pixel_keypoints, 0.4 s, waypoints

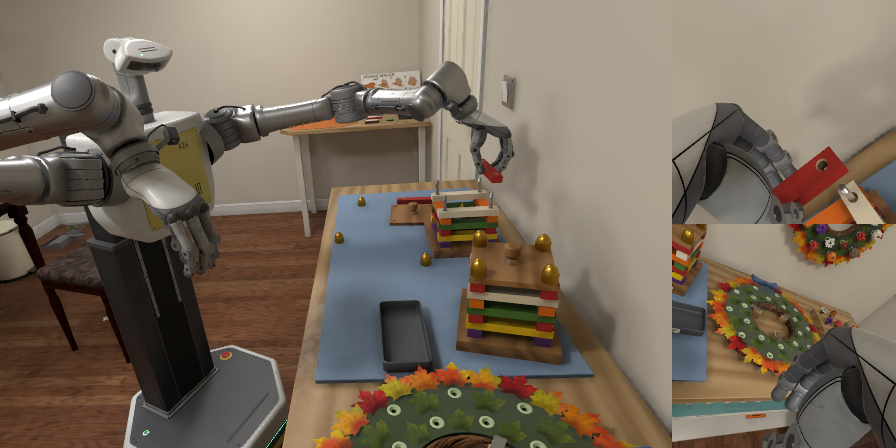R -211 51 647, 8 91 41, 78 20 -59, 30, tips 15 28 134, 25 73 135, 7 74 135, -11 74 132. L 374 -135 1047, 8 91 41, -99 4 10, 19, tips 16 -33 134, 25 -68 135, 6 -68 135, -12 -66 131. Base. Camera 558, -8 -91 -42

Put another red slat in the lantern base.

R341436500349542502370555498t500500500i500500500 L653354508645426507656426508t497481494i499511497m499505499r500504498 B500500500
